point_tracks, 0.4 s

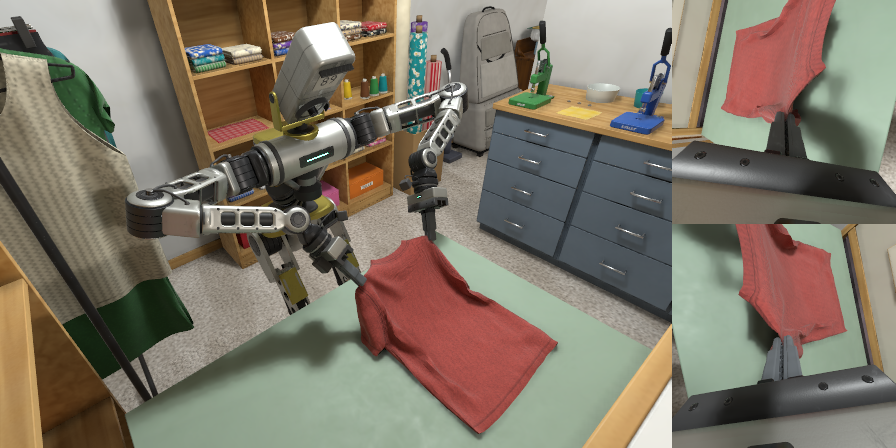R 55 131 880, 71 66 24, 44 -16 -88, 2. L 251 33 997, 6 99 -15, -45 16 88, 2. Base. Camera 1523, -7 -82 -57
0: (321.7, 245.5, 0.851)
1: (356.0, 278.8, 0.889)
2: (360.7, 278.6, 0.870)
10: (424.9, 191.3, 1.014)
11: (426.7, 235.8, 1.006)
12: (432.2, 234.7, 0.987)
base: (0.000, 0.000, 0.000)

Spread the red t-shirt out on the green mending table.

0: (321.5, 245.3, 0.851)
1: (356.1, 278.7, 0.889)
2: (360.3, 278.4, 0.871)
10: (424.8, 191.1, 1.014)
11: (426.8, 235.5, 1.006)
12: (431.8, 234.6, 0.988)
base: (-0.060, 0.000, 0.000)
